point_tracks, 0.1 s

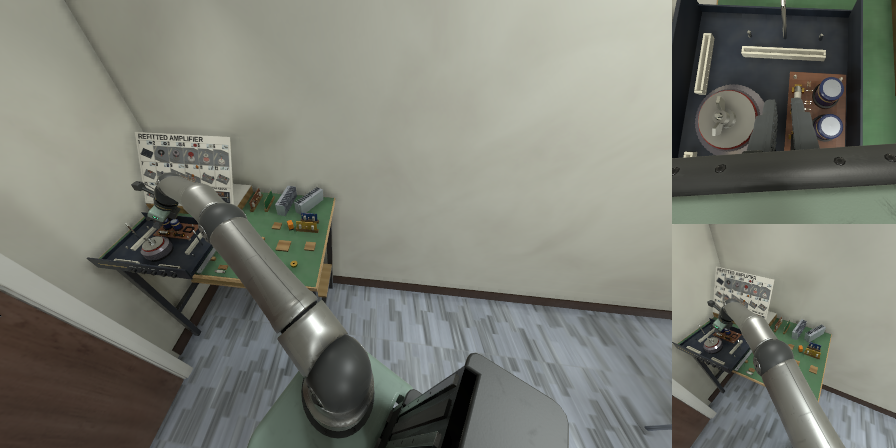R -663 -2 838, -62 55 55, -1 -71 70, 14. Camera 688, 0 -71 -70
0: (164.3, 203.2, 0.772)
1: (155.3, 225.7, 0.827)
2: (160.2, 219.3, 0.850)

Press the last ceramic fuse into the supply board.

0: (167.7, 203.7, 0.764)
1: (160.2, 228.9, 0.816)
2: (163.7, 222.4, 0.839)
